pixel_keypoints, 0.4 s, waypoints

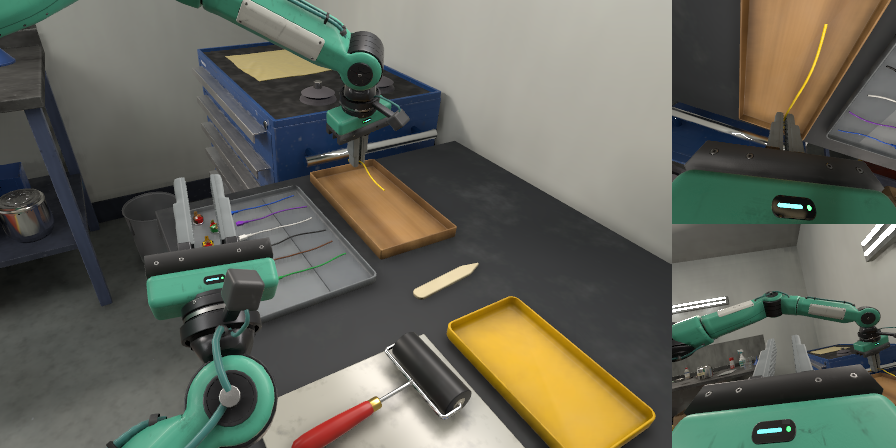R -139 -34 457, -26 -88 41, 94 -14 31, 24. L 41 -129 882, 0 64 77, -84 41 -34, 3. Camera 483, 2 -82 -57

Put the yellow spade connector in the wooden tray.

R381615500341453500385446500 L511357529513426533520420529
